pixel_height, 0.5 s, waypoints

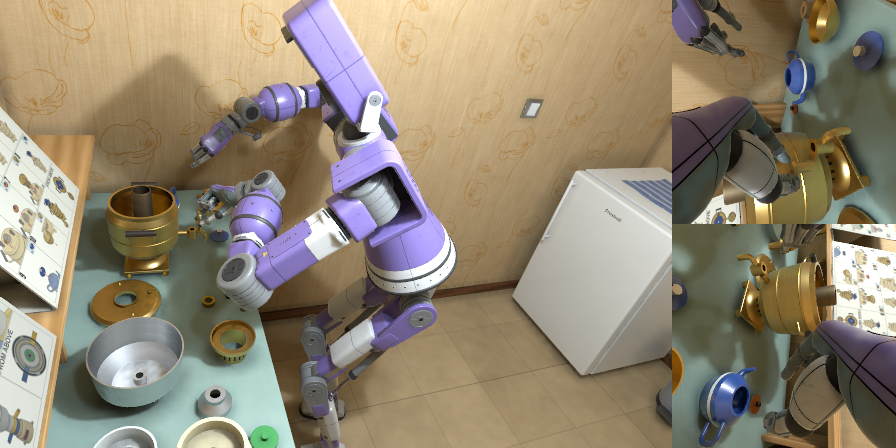R -320 709 1292, -63 76 13, -20 0 -98, 27, tips 15 18 124, 15 75 126, 7 44 74, -10 40 66. L -249 740 1032, -66 64 -39, 50 -1 -87, 5, tips 16 -33 124, 16 -60 125, 7 -45 62, -10 -43 56. Base. Camera 909, 9 56 83, 99 -16 0

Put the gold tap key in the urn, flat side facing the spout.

R197160200500499500499t500500500i500500500m500500499r500500498 L193215161500527499495t502478492i504522491m500500500r500501501 B500500500
